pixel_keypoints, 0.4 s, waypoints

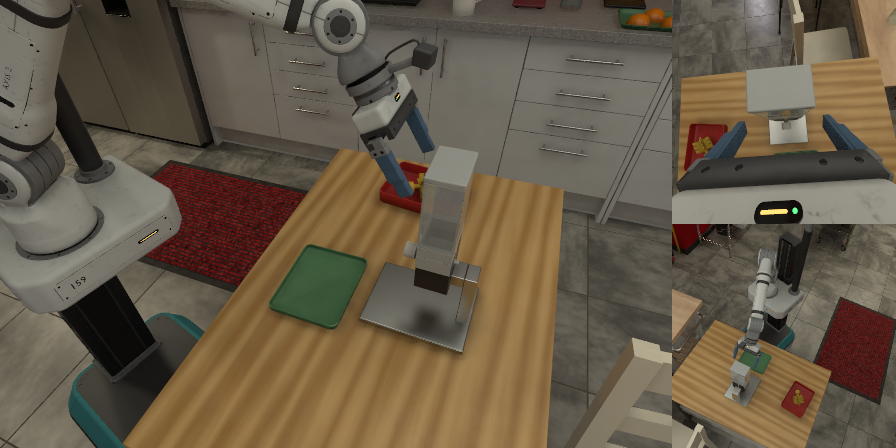R 119 -88 646, 50 75 42, -40 64 -66, 110. Camera 707, -5 -74 -67

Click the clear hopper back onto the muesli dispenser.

R501278513553354512525420513
